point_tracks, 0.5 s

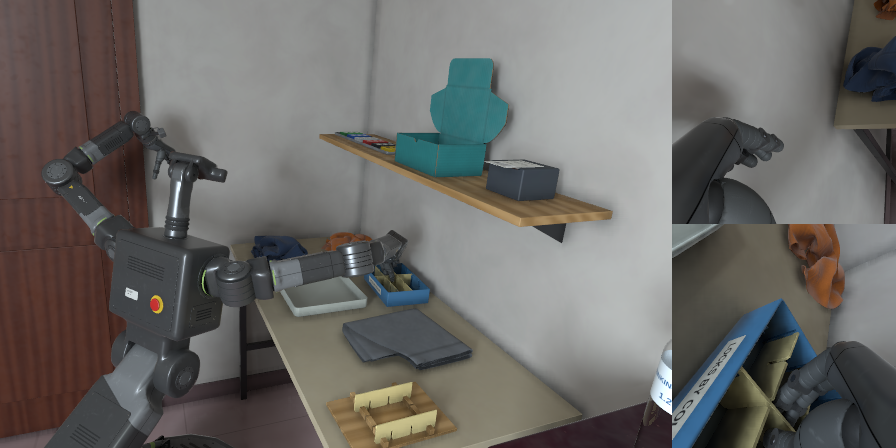R 204 198 1772, 28 85 45, -33 -36 87, 4, tips 15 36 125, 23 55 126, 6 55 126, -10 42 56, -22 42 51. L -633 -189 1790, -5 95 31, -51 24 -83, 96, tips 15 12 123, 21 -106 124, 4 -106 125, -13 -107 122, -28 -104 102. Base. Camera 1566, 5 -95 -31
0: (382.2, 249.7, 1.718)
1: (391.1, 277.5, 1.762)
2: (388.4, 274.6, 1.782)
3: (0.015, 0.036, 0.125)
4: (0.023, 0.055, 0.126)
5: (0.006, 0.055, 0.126)
6: (-0.010, 0.042, 0.056)
7: (-0.022, 0.042, 0.051)
10: (164.7, 140.8, 1.753)
11: (154.0, 175.2, 1.742)
12: (178.7, 170.4, 1.838)
13: (0.015, 0.012, 0.123)
14: (0.021, -0.106, 0.124)
15: (0.004, -0.106, 0.125)
16: (-0.013, -0.107, 0.122)
17: (-0.028, -0.104, 0.102)
base: (0.000, 0.000, 0.000)

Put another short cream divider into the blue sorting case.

0: (382.1, 248.6, 1.716)
1: (391.6, 277.1, 1.757)
2: (387.8, 273.1, 1.785)
3: (0.015, 0.033, 0.124)
4: (0.023, 0.061, 0.125)
5: (0.006, 0.061, 0.125)
6: (-0.010, 0.040, 0.062)
7: (-0.021, 0.039, 0.058)
10: (164.8, 140.7, 1.753)
11: (154.0, 175.2, 1.742)
12: (178.8, 170.4, 1.838)
